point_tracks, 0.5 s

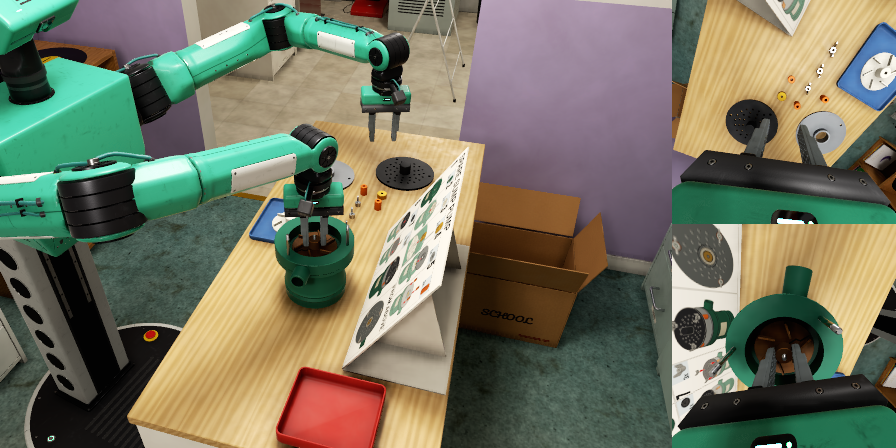R -43 29 1131, 0 78 62, -100 4 -6, 23. L 113 -214 1372, -1 78 63, -100 3 -4, 42. Base. Camera 873, 1 -78 -63
0: (312.3, 188.2, 1.056)
1: (324.5, 237.0, 1.132)
2: (302.7, 238.0, 1.130)
10: (385.0, 88.4, 1.296)
11: (369.2, 134.7, 1.370)
12: (394.6, 134.2, 1.373)
base: (0.000, 0.000, 0.000)

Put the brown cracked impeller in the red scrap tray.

0: (311.8, 177.7, 1.042)
1: (318.3, 228.2, 1.117)
2: (308.1, 228.6, 1.116)
10: (384.9, 88.4, 1.296)
11: (369.1, 134.7, 1.370)
12: (394.6, 134.1, 1.373)
